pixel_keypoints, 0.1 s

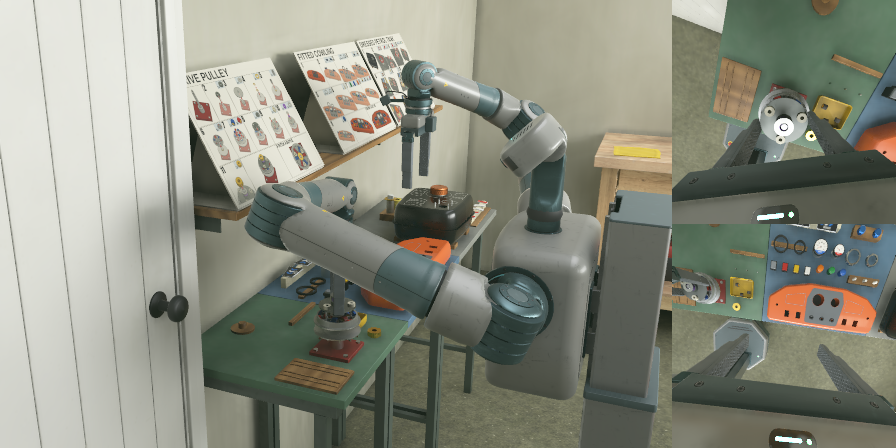R 204 -120 1903, 0 95 31, 40 -28 87, 128. L 3 179 1720, -1 95 31, -7 -31 95, 87. Camera 1632, 0 -95 -31

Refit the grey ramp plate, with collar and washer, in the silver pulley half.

R580360500569439500586420500 L501543501499603498502628503
